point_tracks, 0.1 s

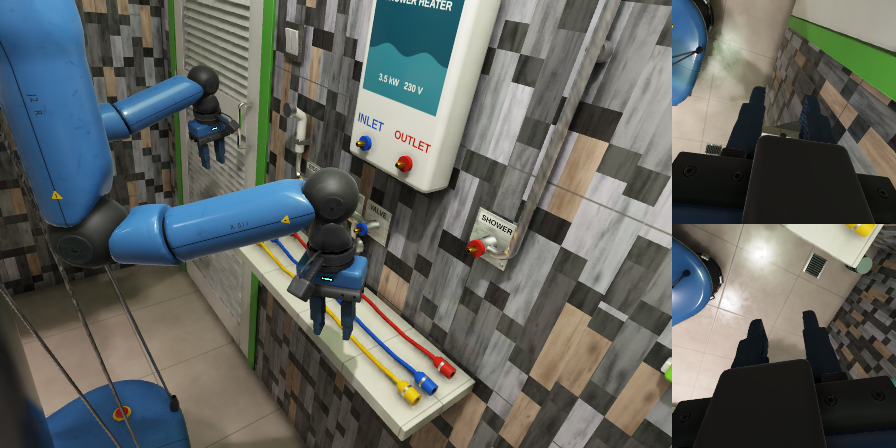R -4 160 663, 1 88 47, 96 12 -25, 36. L -340 -175 1170, -8 77 63, 68 -42 60, 36. Base. Camera 627, 13 -86 -49
0: (331.1, 260.8, 0.606)
1: (315.6, 321.9, 0.670)
2: (349.6, 328.2, 0.656)
10: (207.2, 119.6, 1.095)
11: (220.6, 156.6, 1.187)
12: (203.4, 163.2, 1.153)
base: (0.000, 0.000, 0.000)

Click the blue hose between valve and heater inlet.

0: (332.4, 262.2, 0.606)
1: (316.6, 323.1, 0.669)
2: (350.7, 329.5, 0.656)
10: (207.8, 119.8, 1.093)
11: (221.1, 156.8, 1.186)
12: (203.9, 163.4, 1.152)
base: (0.013, -0.054, 0.046)
